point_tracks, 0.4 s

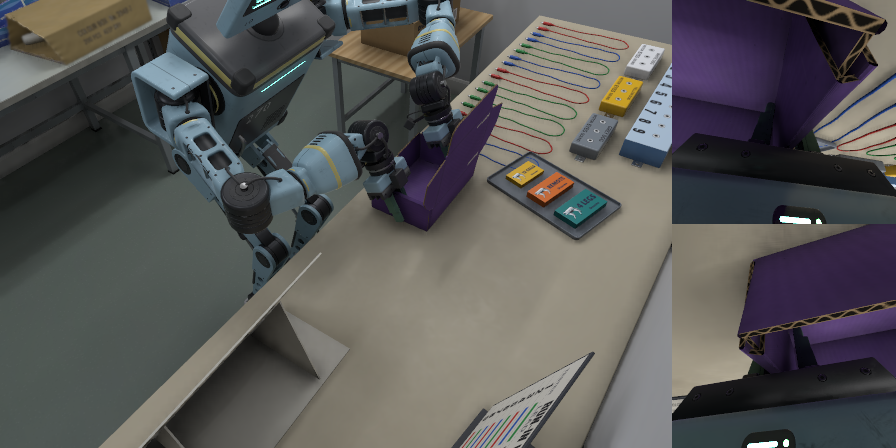R 158 -27 1247, 42 80 42, 61 -59 53, 26. L 312 -161 1353, 44 80 42, 61 -60 52, 26. Base. Camera 913, -7 -69 -72
0: (382.2, 168.6, 1.196)
1: (396.3, 217.2, 1.235)
2: (406.8, 205.9, 1.259)
10: (440.0, 119.5, 1.303)
11: (460.8, 155.8, 1.365)
12: (452.0, 165.5, 1.341)
base: (0.000, 0.000, 0.000)

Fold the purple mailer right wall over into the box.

0: (379.9, 150.2, 1.164)
1: (394.9, 200.7, 1.202)
2: (405.4, 189.4, 1.227)
10: (440.0, 98.1, 1.263)
11: (461.5, 136.4, 1.325)
12: (452.6, 145.9, 1.301)
